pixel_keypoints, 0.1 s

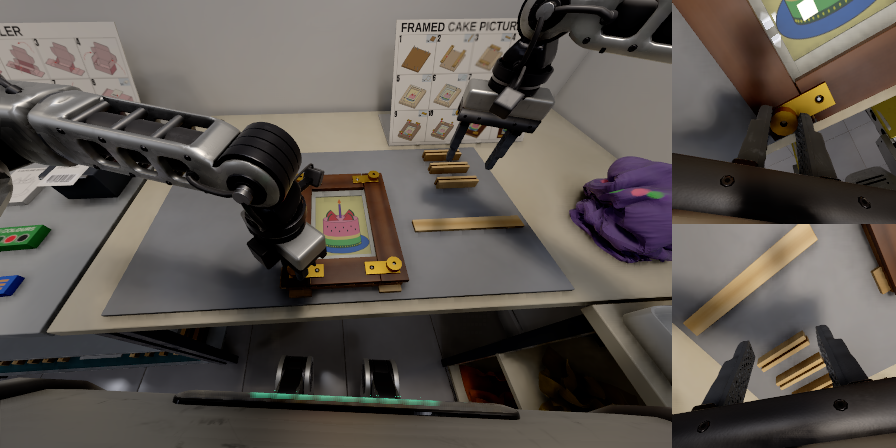R 256 -126 425, 0 60 80, -94 -28 20, 60. L -69 71 376, 0 60 80, 76 52 -39, 24. Base. Head 2 53. Camera 407, 0 -60 -80

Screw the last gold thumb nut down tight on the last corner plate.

R672298501 L444498500470578492446546508 B500500500 E500500
